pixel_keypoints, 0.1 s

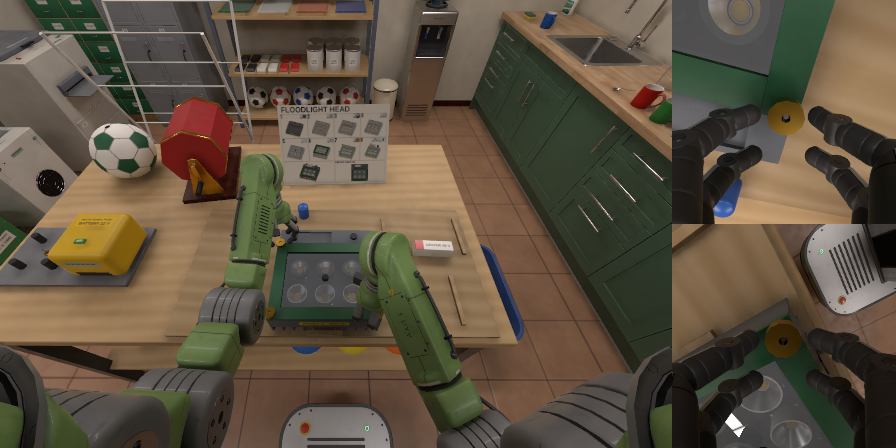R 87 209 676, 0 62 78, -47 69 -54, 36, tips 19 -26 147, 18 26 147, -18 26 146, -18 -26 146. L -167 39 812, 0 62 78, -97 18 -14, 36, tips 18 26 147, 18 -26 147, -18 -26 146, -18 26 146. Base. Head 0 52. Camera 786, 0 -62 -79

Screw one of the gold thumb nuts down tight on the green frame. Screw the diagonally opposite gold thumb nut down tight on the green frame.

R539599490532615491534644491t500501500i500500500m500500500r500500500 L433480497431528486450511508t500500500i500500499m500500500r500501500 B500500500
